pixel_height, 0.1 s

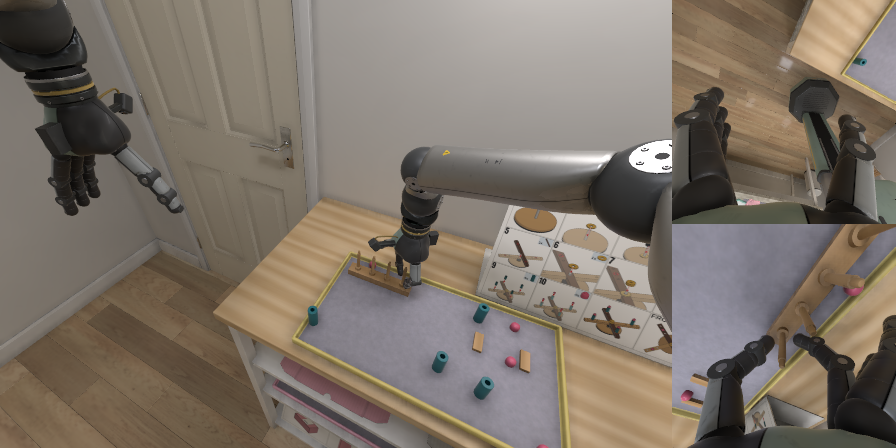R 165 559 476, -1 100 0, -21 0 98, 21, tips 0 -20 145, 23 102 129, 0 18 147, -23 101 130. L -316 259 369, 0 100 0, 99 0 -11, 126, tips 0 76 145, 23 -74 147, 0 -74 147, -23 -74 147. Base. Camera 613, 0 64 77, 100 0 0

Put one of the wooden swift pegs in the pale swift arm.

R403276053500500500493t500505500i500499501m500495500r500501499 L125199355 B500500500
